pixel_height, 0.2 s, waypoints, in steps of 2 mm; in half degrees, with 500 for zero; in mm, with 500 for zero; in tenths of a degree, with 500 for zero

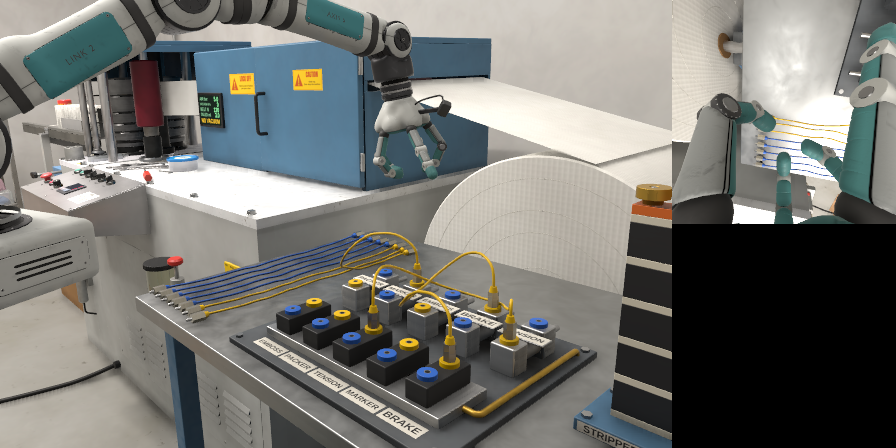R 142 199 1106, 17 98 -2, -98 17 9, 41, tips 0 -28 133, 113 -36 130, 17 23 132, -17 23 132, -111 -36 131. Base. Camera 1189, -1 26 97, 100 3 0

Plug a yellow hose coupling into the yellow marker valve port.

R410179485501465495499t500501500i500500500m500500501r501499500l497499497 B500500500
